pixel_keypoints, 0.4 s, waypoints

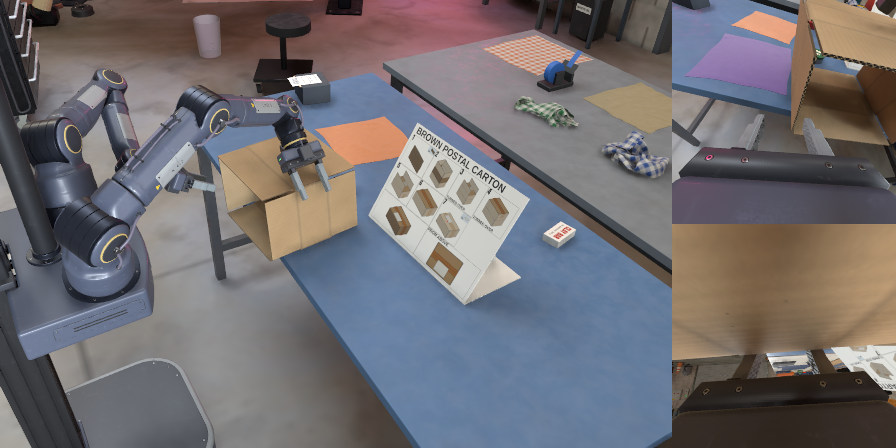R -52 -85 1592, 39 92 -3, 83 -34 45, 60. L -367 -116 1758, 74 16 66, 55 41 -72, 55. Base. Camera 1083, 1 -79 -61

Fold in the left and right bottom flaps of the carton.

R461386500 L337428491382449491370435491 B500500500
